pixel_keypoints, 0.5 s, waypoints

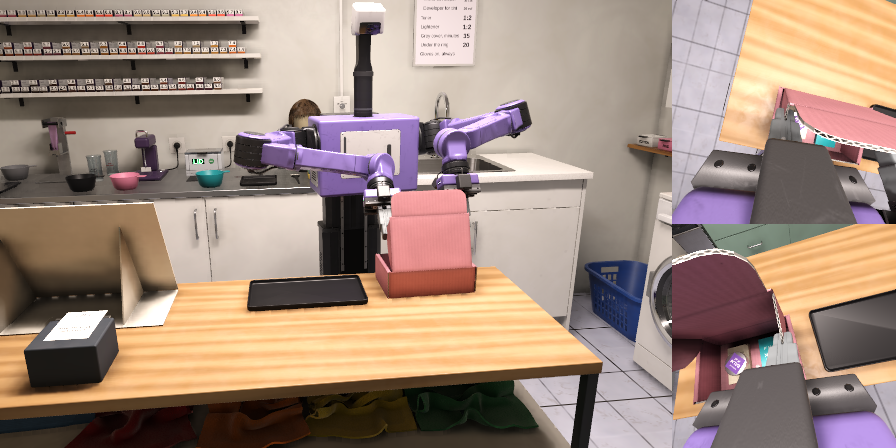R 126 22 1290, 7 83 -56, -100 5 -4, 2. L 315 0 1287, 9 97 -22, -98 5 -18, 2. Base. Camera 1384, -1 -96 -28

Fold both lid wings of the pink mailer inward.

R542485540551525520546526521 L609451552618509526623508525 B500500500
